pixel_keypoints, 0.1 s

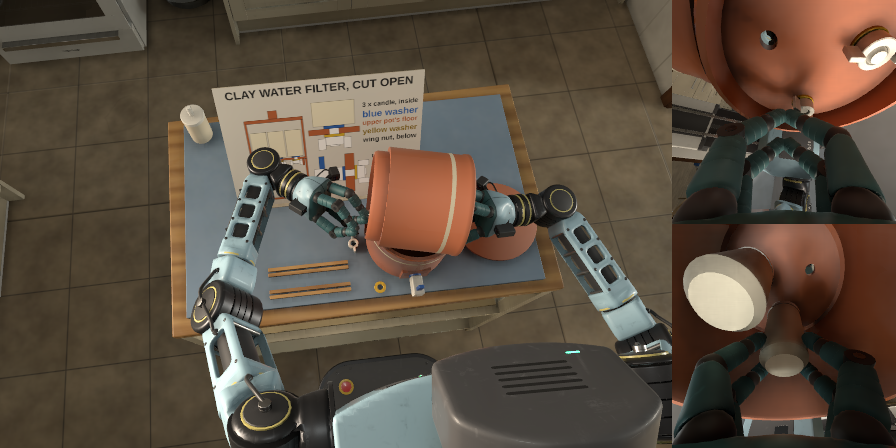R 185 -8 901, -98 11 -16, -5 66 75, 34, tips 19 -25 130, 19 26 130, -19 24 131, -19 -24 131. L 40 -2 917, 80 48 -36, 6 -67 -74, 0, tips 18 7 130, 19 -4 129, -19 -5 130, -19 6 130. Base. Camera 1941, 0 -32 -95

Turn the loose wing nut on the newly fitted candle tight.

R663481501604480506600503494t499516495i503472489m503473490r503527489 L472430484524469484523480484t501482490i500527482m500528481r500472481 B500500500
